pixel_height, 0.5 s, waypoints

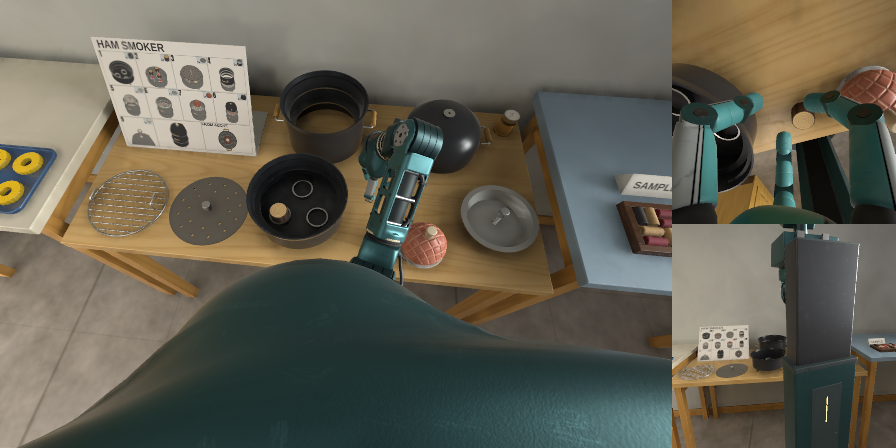R 99 631 421, 1 100 3, 57 2 -82, 48, tips 0 -33 153, 28 16 152, -28 16 153. Base. Camera 776, 0 89 45, 100 0 0

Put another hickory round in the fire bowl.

R376224101497505501511t500495500i505503500m495503500
